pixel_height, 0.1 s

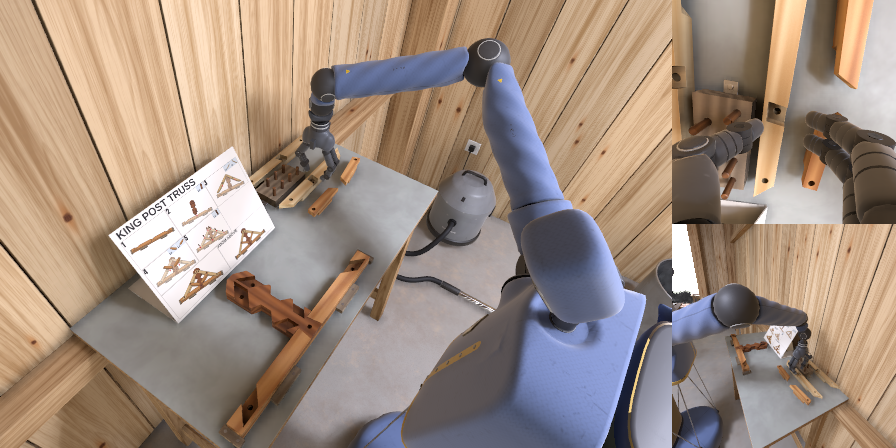R 22 938 1084, 0 100 -1, 91 0 -42, 49, tips 0 -36 177, 15 35 178, -15 35 178. Base. Camera 1024, 7 74 66, 100 -10 0

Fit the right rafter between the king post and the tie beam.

R317164082501511500501t500500500i500500499m500500500 B500500500
